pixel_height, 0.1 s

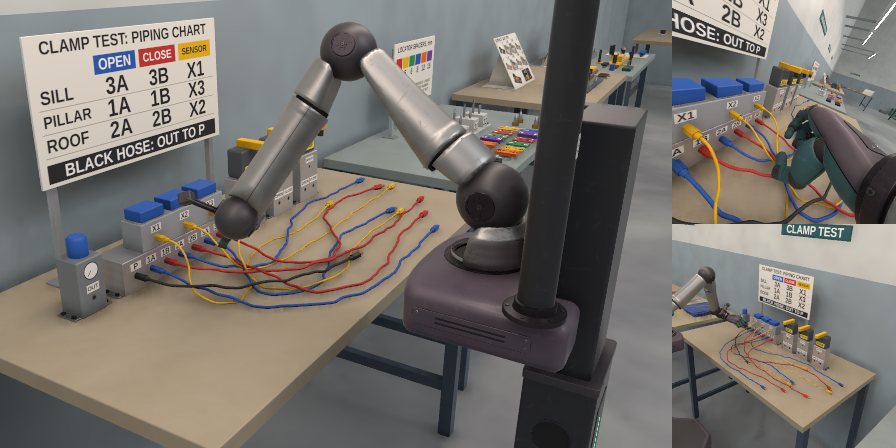R -217 551 1330, -30 82 49, 24 -43 87, 12, tips 17 28 106, 17 66 108, 6 44 75, -10 40 66, -21 39 59. Base. Camera 671, 1 37 93, 100 -2 0

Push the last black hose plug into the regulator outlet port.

R235233108515477484501i500500500m500500500r500500500l500500500
